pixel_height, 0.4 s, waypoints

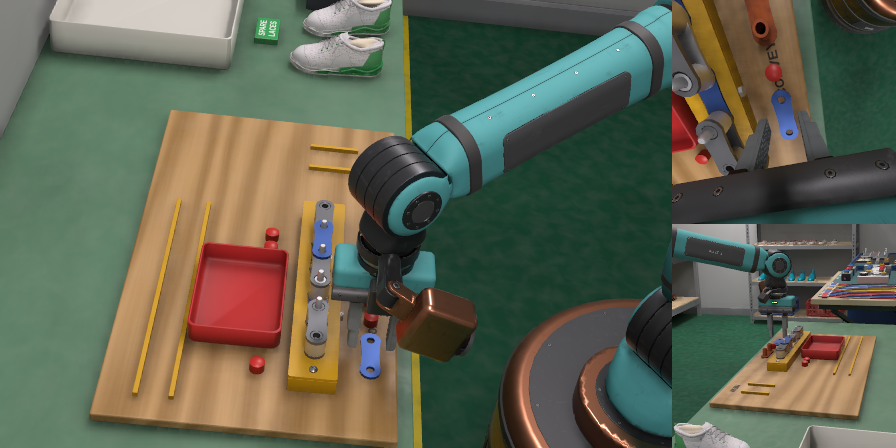R 137 924 928, 0 100 1, 100 0 -3, 34. Camera 972, 6 63 77, 99 -10 0

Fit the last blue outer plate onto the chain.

R371349028499500500500
